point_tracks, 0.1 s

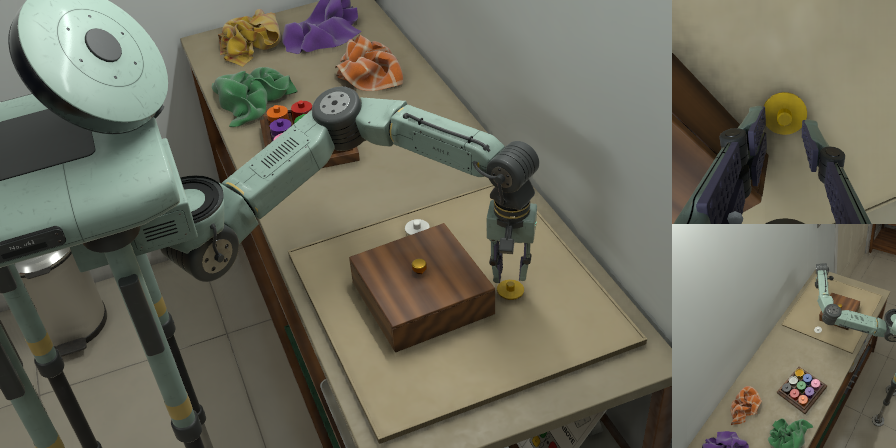R 330 86 1705, 11 75 65, 96 10 -27, 33. Base. Camera 1290, -12 -75 -65
0: (510.7, 220.8, 1.627)
1: (495.4, 267.0, 1.712)
2: (523.9, 270.1, 1.698)
base: (0.000, 0.000, 0.000)

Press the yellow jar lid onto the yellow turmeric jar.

0: (510.5, 221.7, 1.628)
1: (495.4, 267.8, 1.714)
2: (523.9, 270.9, 1.699)
